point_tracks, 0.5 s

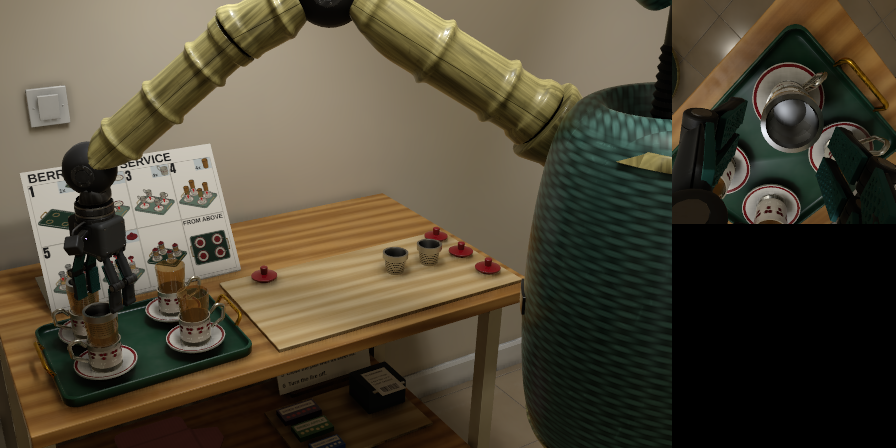R -402 121 1358, -2 92 40, -85 -22 47, 74. Base. Camera 809, 0 -92 -39
0: (96.1, 229.7, 1.310)
1: (123.0, 300.1, 1.336)
2: (84.5, 286.0, 1.380)
base: (0.000, 0.000, 0.000)

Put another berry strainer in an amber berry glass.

0: (155.6, 206.7, 1.363)
1: (180.5, 274.8, 1.388)
2: (141.6, 262.0, 1.433)
